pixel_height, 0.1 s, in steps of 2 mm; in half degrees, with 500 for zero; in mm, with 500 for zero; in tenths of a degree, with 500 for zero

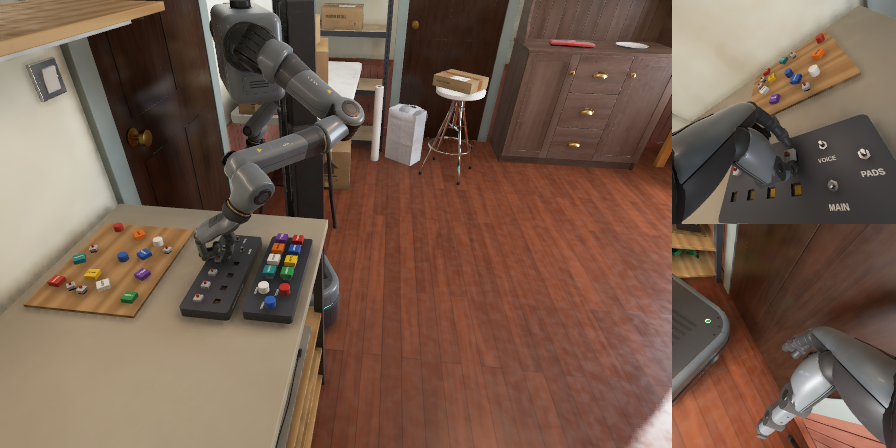R -395 900 1676, 23 97 8, -90 25 -35, 96, tips 17 -13 122, 29 106 123, 6 107 125, -18 107 121. L -282 621 736, -1 100 -1, 98 1 21, 12, tips 17 -27 124, 25 -66 125, 6 -44 71, -13 -40 64. Base. Camera 1468, 0 58 82, 100 -1 0

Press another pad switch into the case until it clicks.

R251173284 L216251430499499503501t500500500i500501500m500500502r500500502 B500500500
